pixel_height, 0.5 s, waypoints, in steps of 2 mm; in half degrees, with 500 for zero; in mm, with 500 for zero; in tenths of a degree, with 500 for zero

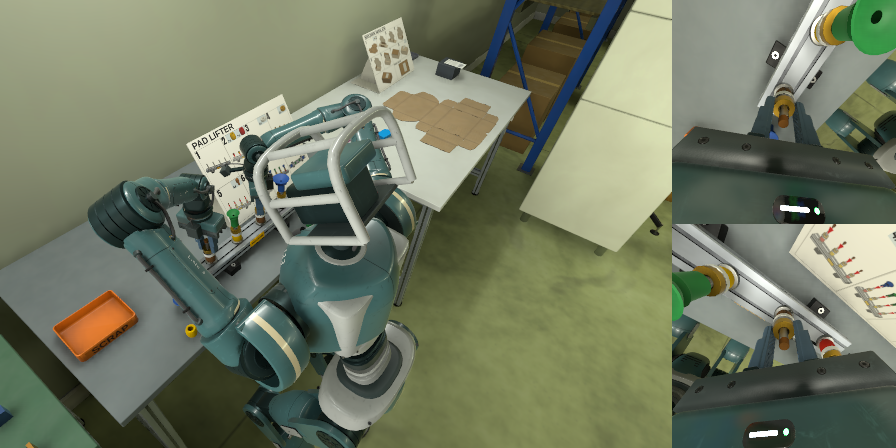R -175 797 847, 0 100 0, -23 0 97, 27. L -291 798 685, 0 100 0, 95 0 -30, 27. Base. Camera 1734, 5 71 70, 100 -7 0

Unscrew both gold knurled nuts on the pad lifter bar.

R258206469501501500510 L207246468499500500515 B500500500
